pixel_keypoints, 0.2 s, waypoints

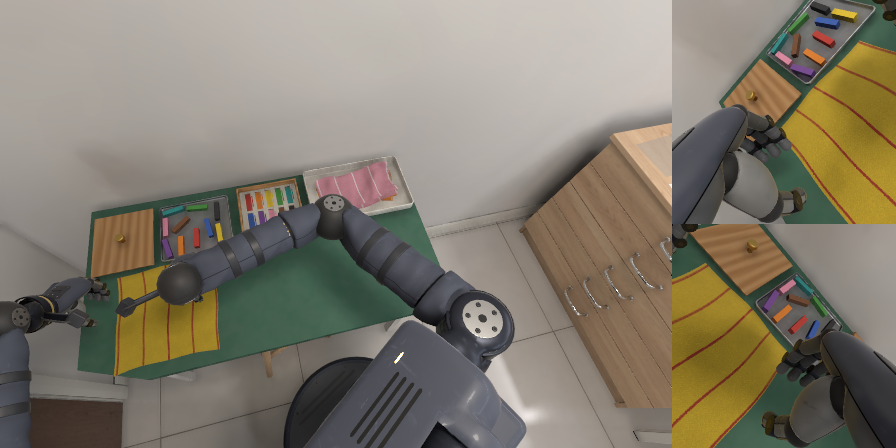R -329 148 816, 3 58 82, -48 -71 52, 43, tips 15 18 124, 21 76 126, 4 76 126, -13 76 122, -28 78 109. L -537 192 788, -3 59 81, 1 81 -59, 43, tips 15 -18 125, 21 -76 126, 4 -76 126, -13 -77 122, -28 -79 110. Base. Camera 924, 3 -47 -88

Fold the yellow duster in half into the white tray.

R340555502364610499356574504t500500500i500500500m500500500r500500500l500500500 L232588501257647498269603503t500500500i500500500m500500500r500501500l500500500 B500500510
